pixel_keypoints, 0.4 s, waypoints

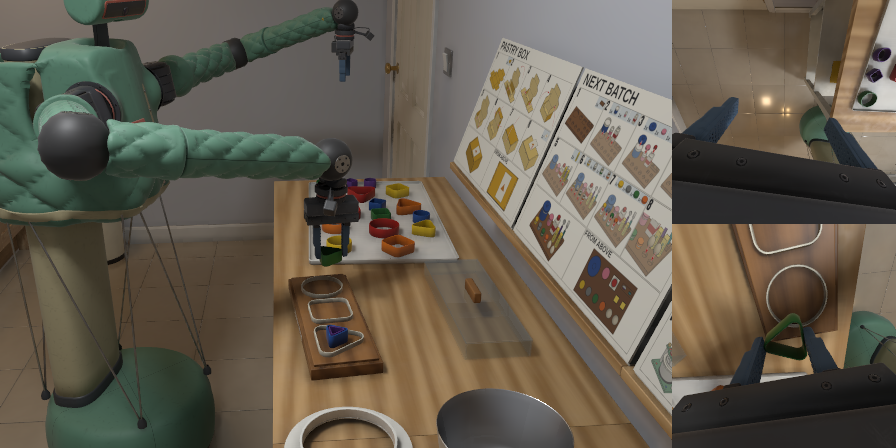R -11 59 1451, 0 93 37, -98 8 -20, 48. L 31 -517 2307, 0 93 38, -14 37 -92, 110. Base. Camera 704, 0 -93 -38

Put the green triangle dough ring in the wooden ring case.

R498504389512586393484590394 L508224500 B500500500
